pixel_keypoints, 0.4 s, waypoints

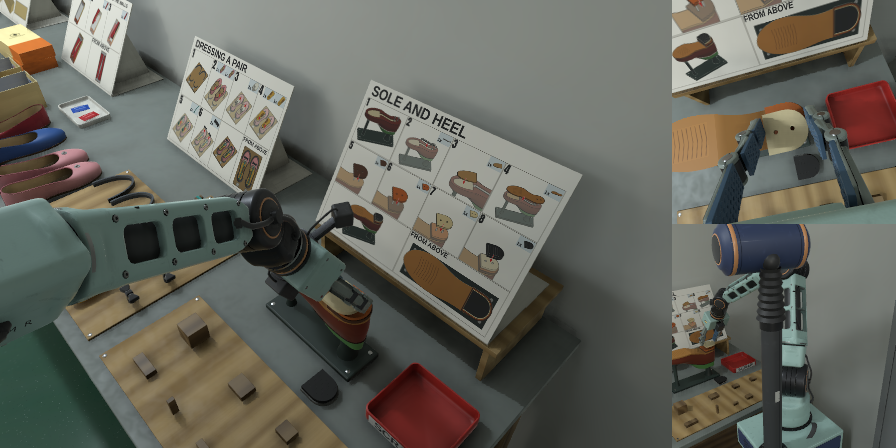R 15 102 792, 41 37 83, 69 47 -55, 54. Base. Camera 797, -1 -75 -66

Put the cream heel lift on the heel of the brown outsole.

R482558516502576510531610517 B500500500
